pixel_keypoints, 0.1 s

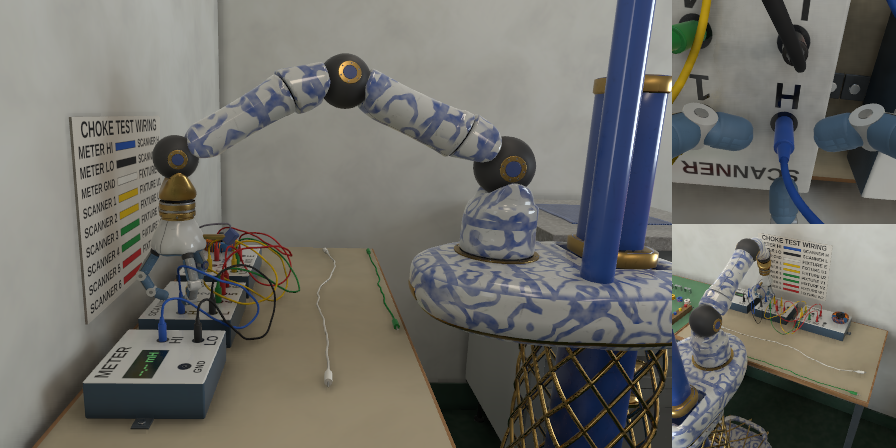R -277 134 905, -4 97 22, -38 19 -91, 39, tips 0 -28 133, 24 14 133, -24 14 133. Base. Camera 1210, 3 -98 -21

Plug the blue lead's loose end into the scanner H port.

R343494495356584498333601492t500500500i500500500m501500500
